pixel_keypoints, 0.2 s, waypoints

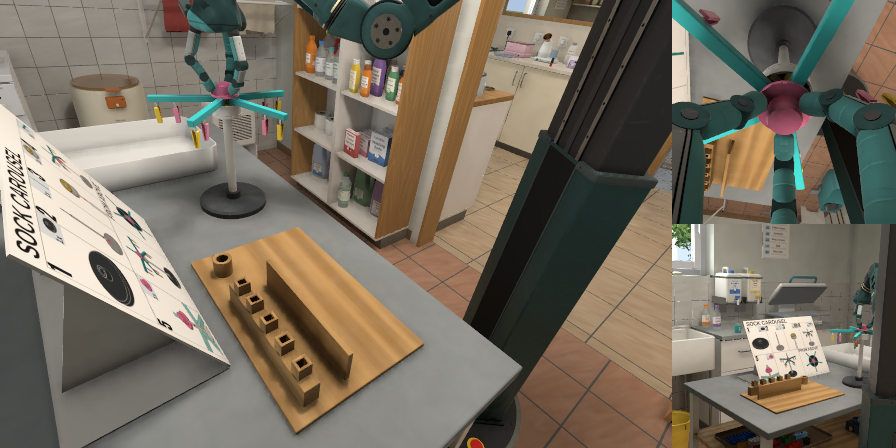R -219 -273 698, -8 82 56, 91 -17 38, 32, tips 0 -25 153, 20 12 152, -22 12 152. Base. Camera 449, 9 -83 -56

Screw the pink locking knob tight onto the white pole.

R381184501374292486400287514t500497500i504502501m497502501 B500500501
